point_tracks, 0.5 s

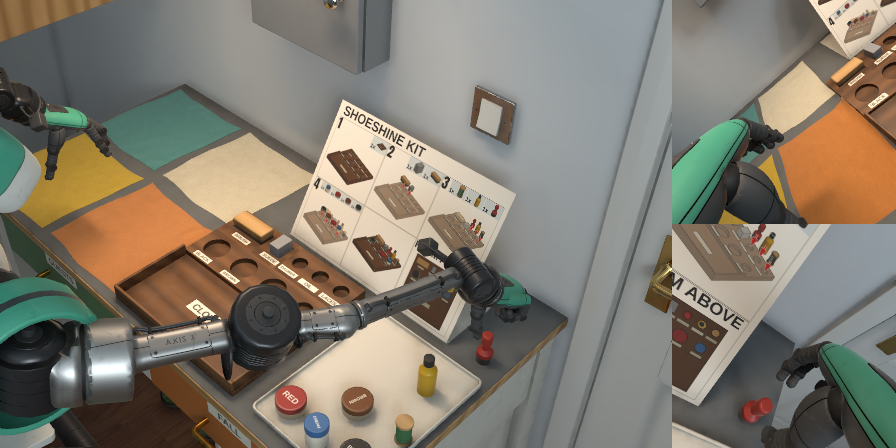R 264 168 1465, -1 76 65, 74 -43 51, 52, tips 15 13 124, 24 80 125, 7 80 125, -10 40 66, -21 39 59. L -486 -117 1619, -1 76 65, -74 43 -51, 96, tips 15 12 123, 21 -106 124, 4 -106 125, -13 -107 122, -28 -104 102. Base. Camera 1172, 1 -76 -65
0: (499.1, 271.0, 1.386)
1: (476.0, 332.0, 1.447)
2: (503.3, 311.4, 1.483)
3: (0.015, 0.013, 0.124)
4: (0.024, 0.080, 0.125)
5: (0.007, 0.080, 0.125)
6: (-0.010, 0.040, 0.066)
7: (-0.021, 0.039, 0.059)
10: (64.5, 106.7, 1.542)
11: (48.9, 173.0, 1.589)
12: (104.2, 149.0, 1.649)
13: (0.015, 0.012, 0.123)
14: (0.021, -0.106, 0.124)
15: (0.004, -0.106, 0.125)
16: (-0.013, -0.107, 0.122)
17: (-0.028, -0.104, 0.102)
base: (0.000, 0.000, 0.000)

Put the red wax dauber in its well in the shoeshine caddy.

0: (498.2, 273.3, 1.391)
1: (475.3, 334.1, 1.451)
2: (503.0, 313.6, 1.487)
3: (0.015, 0.014, 0.124)
4: (0.024, 0.079, 0.125)
5: (0.007, 0.079, 0.125)
10: (64.3, 106.6, 1.541)
11: (48.7, 173.0, 1.589)
12: (104.1, 149.0, 1.649)
